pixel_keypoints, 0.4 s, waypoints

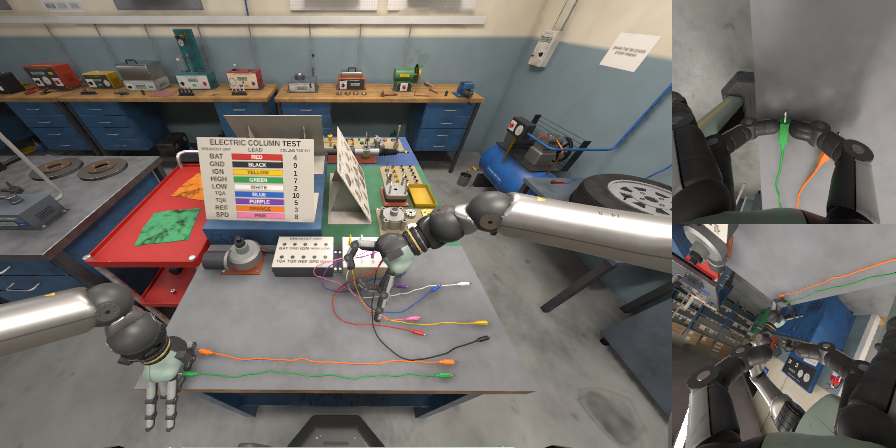R 38 120 523, -81 52 27, 49 86 -15, 22, tips 0 -21 129, 23 103 129, 0 19 131, -23 103 129. L -390 393 583, 1 78 63, 1 -63 78, 8, tips 0 14 128, 23 -101 130, 0 -12 131, -23 -101 130. Base. Head 0 44. Camera 689, 0 -72 -70

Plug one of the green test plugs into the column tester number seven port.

R561538500512565499519585501t500499500i500500500m500500500r500500500 L326694490351716486347729497t500484489i500507506m500526479r500507506 B500500500 E499500
